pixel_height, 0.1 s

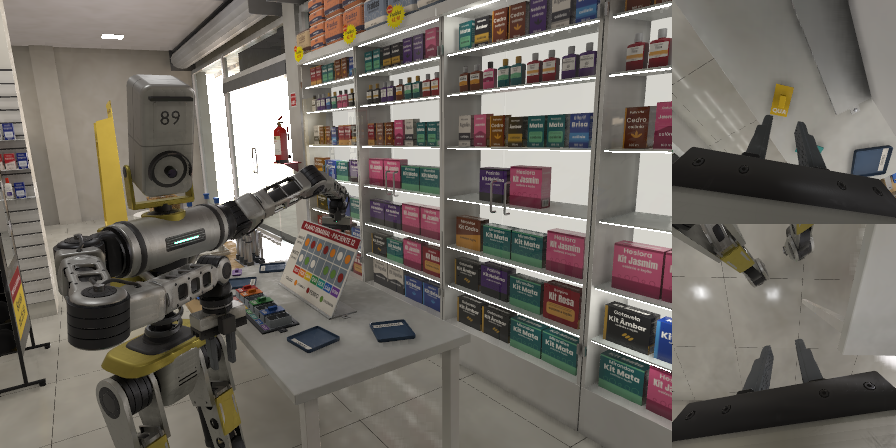R -275 488 930, 0 100 0, 72 0 69, 32. L -22 453 1731, -8 100 -5, -98 -6 21, 32. Base. Camera 589, -1 20 98, 100 5 0

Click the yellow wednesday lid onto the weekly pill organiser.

R222359101 L336258090500500500500 B500500500
